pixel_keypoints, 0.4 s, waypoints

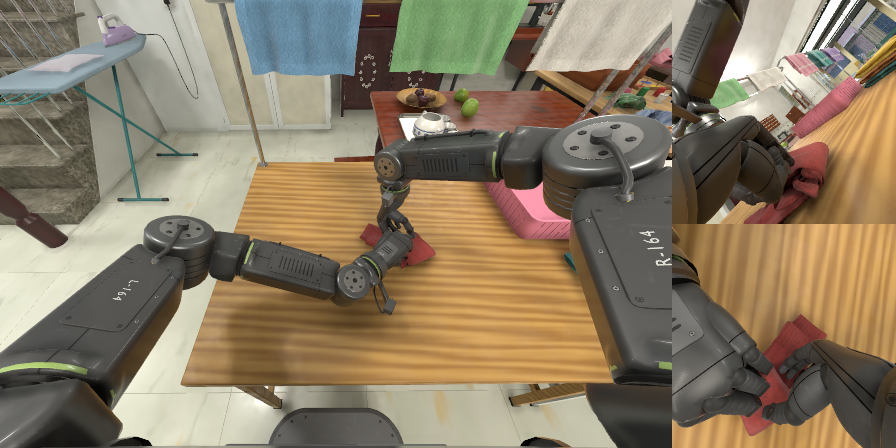R 166 31 615, 59 78 22, -55 19 81, 45, tips 13 10 105, 18 67 106, 3 68 106, -12 66 103, -25 67 94. L 173 62 590, 52 10 85, -51 83 22, 0, tips 17 -37 68, 15 -41 105, 5 -37 62, -9 -34 56, -19 -32 50. Base. Head 0 48. Camera 1305, 0 -67 -75

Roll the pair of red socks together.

R542442474576502498550503506t500495499i500506499m500506500r501508499l502508498 Lt500500500i500500500m500500501r500501500l500500500 B500500500
